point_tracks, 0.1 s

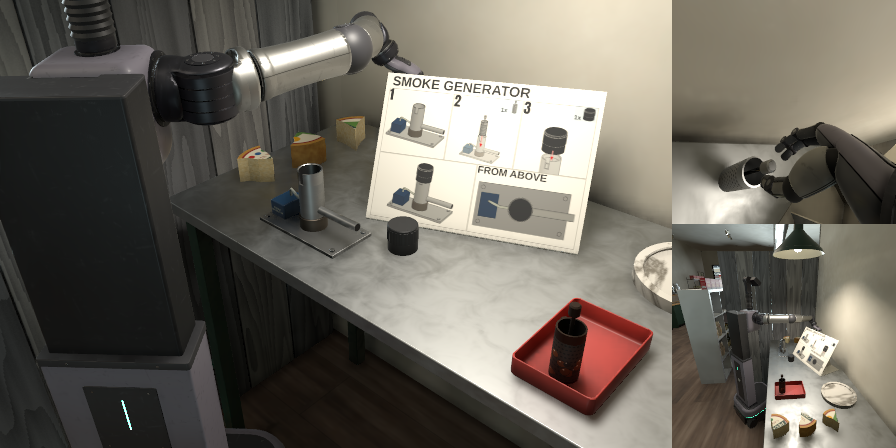R 170 -294 1554, 5 85 52, 100 -2 -5, 31, tips 13 17 104, 20 61 105, 5 61 105, -9 34 55. Base. Camera 1563, -5 -85 -52
0: (407.5, 48.3, 1.491)
1: (396.1, 99.0, 1.556)
2: (417.9, 98.2, 1.553)
3: (0.013, 0.017, 0.104)
4: (0.020, 0.061, 0.105)
5: (0.005, 0.061, 0.105)
6: (-0.009, 0.034, 0.055)
base: (0.000, 0.000, 0.000)

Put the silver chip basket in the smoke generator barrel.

0: (407.5, 54.9, 1.500)
1: (396.2, 105.0, 1.564)
2: (417.9, 104.2, 1.561)
4: (0.020, 0.062, 0.105)
